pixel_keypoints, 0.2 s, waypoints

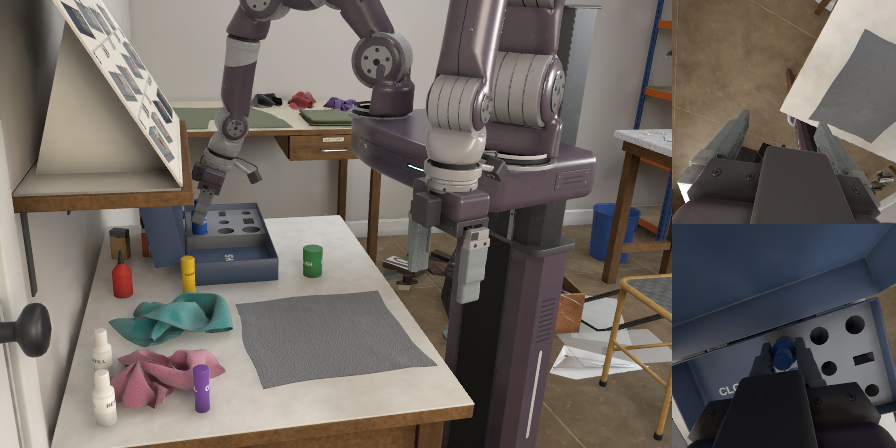R -308 -20 1468, -38 88 29, -9 -35 93, 33. L 138 68 848, -3 94 34, -49 -32 81, 94. Base. Camera 574, 3 -94 -35

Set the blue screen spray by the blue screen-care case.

R380418502362495504365485500 B500500500
